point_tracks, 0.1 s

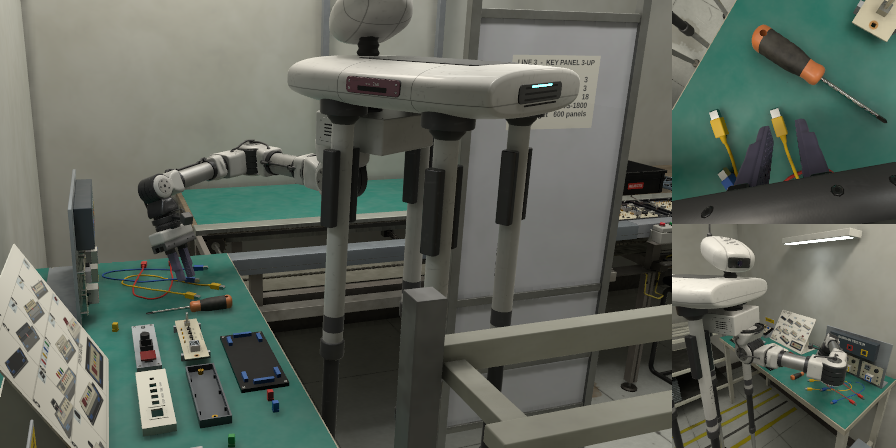R -375 125 1689, 31 95 10, -45 24 -86, 25. Base. Camera 677, 3 -96 -28
0: (168.3, 227.7, 1.677)
1: (190.2, 270.6, 1.708)
2: (178.6, 276.0, 1.670)
base: (0.000, 0.000, 0.000)

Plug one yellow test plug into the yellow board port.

0: (169.3, 228.2, 1.680)
1: (191.6, 270.1, 1.717)
2: (181.6, 275.9, 1.676)
